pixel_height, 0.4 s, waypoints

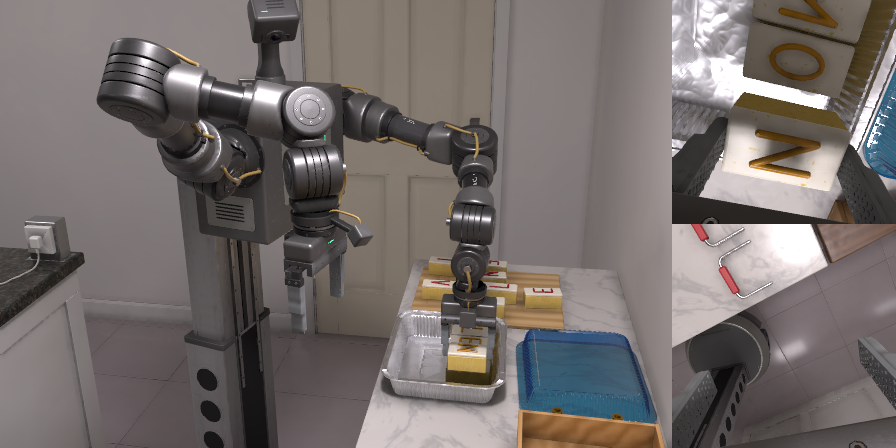R -42 512 1017, 0 100 0, -45 0 -89, 110. L 251 822 1398, 0 100 0, 98 0 -22, 81. Base. Camera 932, -1 35 94, 100 3 0

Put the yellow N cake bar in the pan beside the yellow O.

R317305419 L466360085500500500499
